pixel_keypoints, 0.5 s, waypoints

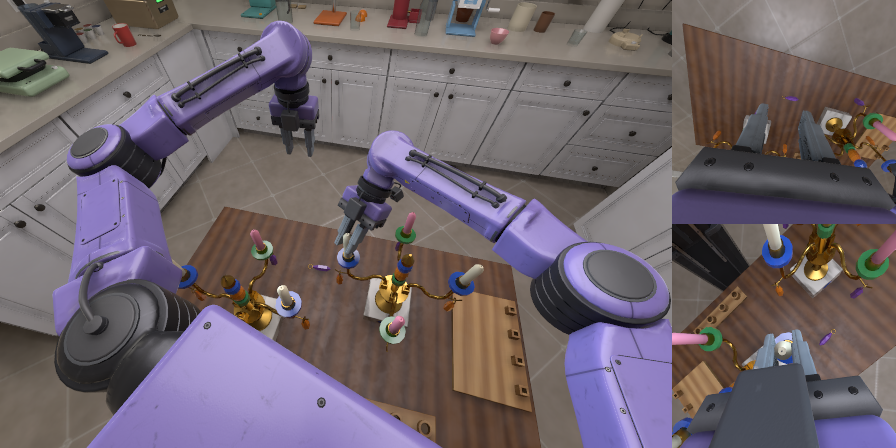R 23 43 575, -37 81 45, -70 -56 44, 22. L -88 -185 627, 0 58 81, 99 14 -10, 42. Base. Head 29 54. Camera 809, 0 -58 -81

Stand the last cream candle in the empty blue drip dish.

R531468527512538533506530516 L457315501 B500500500 E499500
